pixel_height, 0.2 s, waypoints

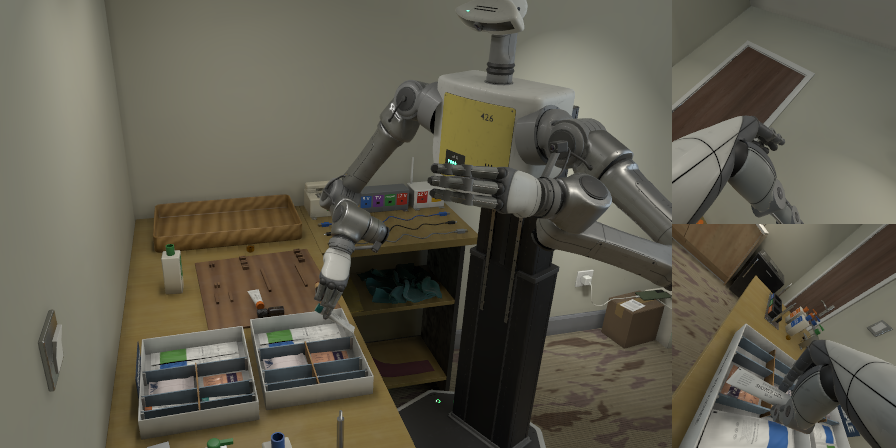R -12 810 1265, -29 96 -7, -10 -10 -99, 9, tips 15 32 134, 17 66 135, 7 48 70, -11 45 62. L 173 321 887, -94 2 33, 32 35 88, 104, tips 9 10 133, 25 -112 135, 7 -113 135, -11 -113 131. Base. Camera 930, 0 41 91, 100 -1 0

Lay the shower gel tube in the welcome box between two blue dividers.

R330323125503479505491t501508498i501493498m500500500r500499500 L445175609500500500500 B500500500
